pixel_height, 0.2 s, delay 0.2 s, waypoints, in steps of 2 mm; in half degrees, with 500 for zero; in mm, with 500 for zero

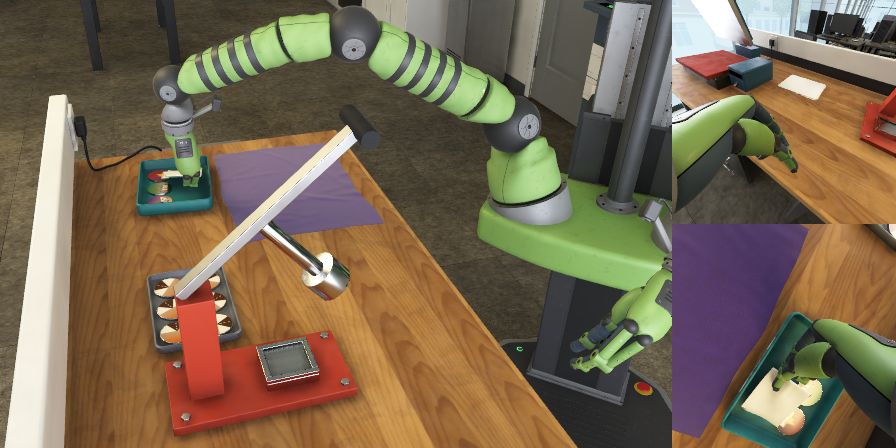R -326 715 1383, -16 73 66, 17 68 -71, 0, tips 16 34 146, 15 49 145, 7 35 70. L 326 616 685, -53 82 22, 39 0 92, 6, tips 17 -26 146, 15 -61 144, 6 -34 82. Camera 1634, 0 52 85, 100 0 0

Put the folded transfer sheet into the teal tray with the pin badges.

R191172460498500500503t499489501i501510498m500499506 L580350509500501500499t499505498i500500500m500500499
